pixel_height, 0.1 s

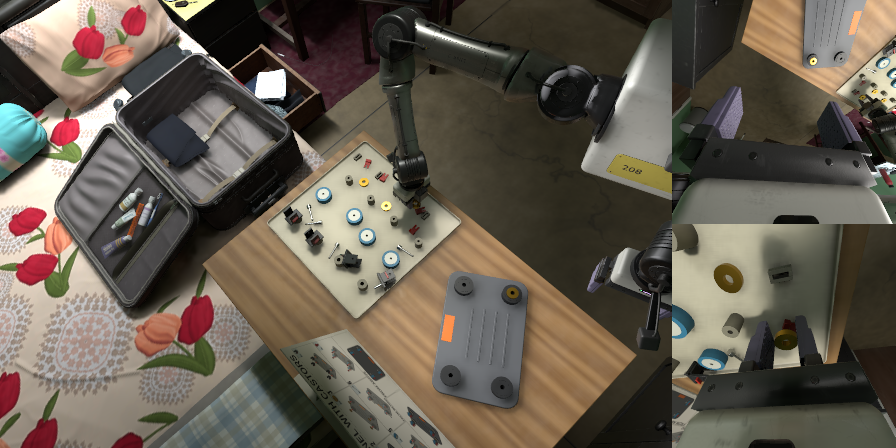R 31 1239 663, 0 100 0, 76 0 65, 29. L 364 833 238, 0 100 0, -88 0 48, 94. Base. Camera 1299, -14 89 43, 99 15 0

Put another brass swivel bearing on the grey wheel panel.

R418208084500501500471 L627293465 B500500500
